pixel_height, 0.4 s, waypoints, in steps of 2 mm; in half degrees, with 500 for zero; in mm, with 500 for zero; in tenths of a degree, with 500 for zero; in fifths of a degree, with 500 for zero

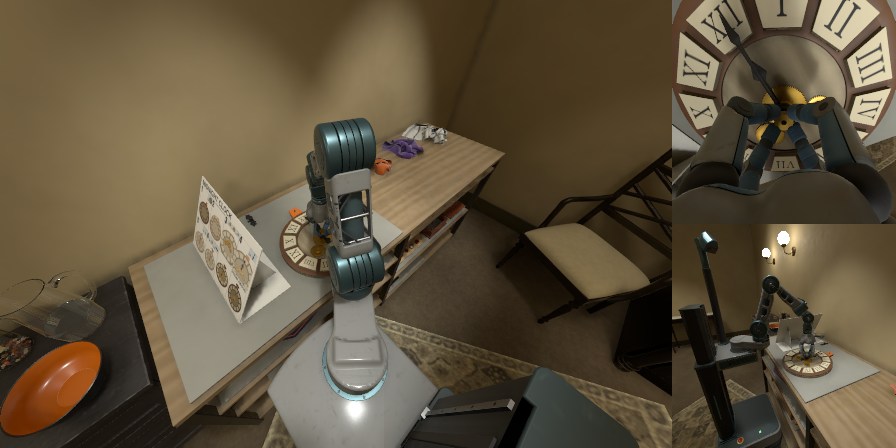R -54 671 571, 0 100 0, 82 0 -58, 19, tips 0 -19 156, 19 0 157, 0 19 157, -20 0 157. Base. Head -41 48. Camera 1566, 0 74 67, 100 0 0

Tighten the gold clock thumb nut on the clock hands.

R321229448500535500485t500515492i475500485m499474484r526500484 B500500500
